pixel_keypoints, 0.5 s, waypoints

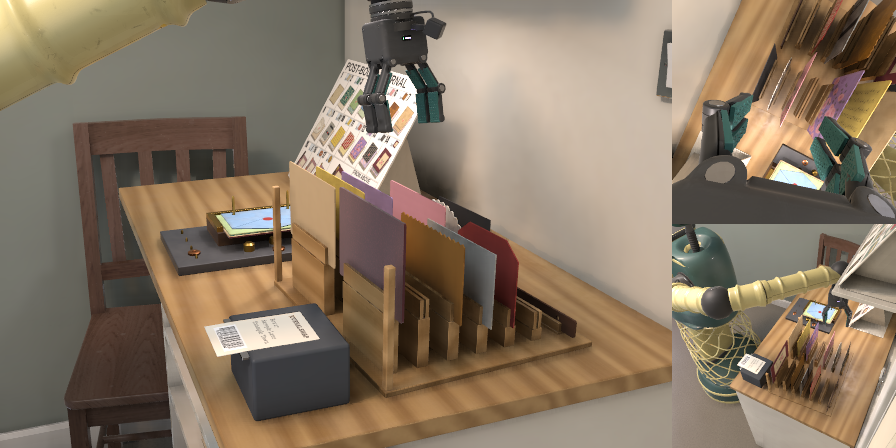R 103 -155 1156, 14 97 18, -83 22 -51, 85. Base. Camera 463, 0 -95 -31

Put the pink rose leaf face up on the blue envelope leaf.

R602255520645368496583378506 B500500500
